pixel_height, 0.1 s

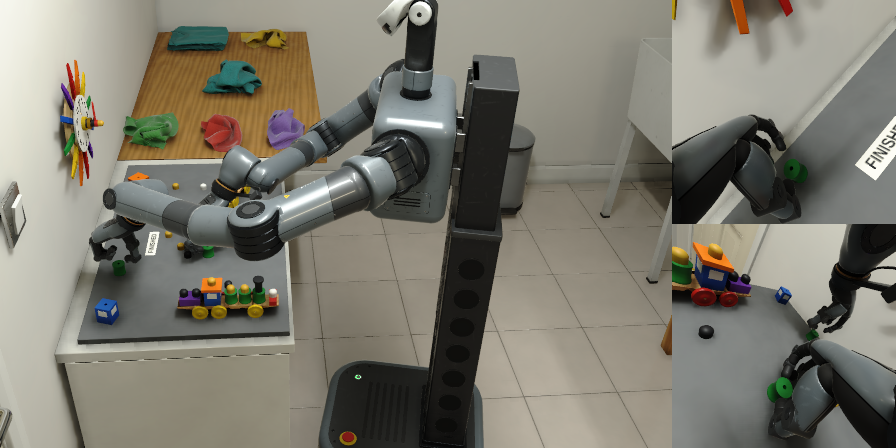R -282 1040 1443, 0 100 0, -85 0 -53, 17, tips 18 23 107, 26 68 109, 6 44 74, -13 40 66. L -477 1021 1359, 0 100 0, 99 0 -15, 25, tips 17 -18 108, 26 -74 109, 6 -44 75, -13 -40 67. Base. Camera 1073, 1 55 83, 100 -3 0

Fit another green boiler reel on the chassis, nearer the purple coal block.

R207247032500500500496t500501500i499495500m500500500r500500500 L115260053t500501500i500500500m500500500r500500500 B500500500
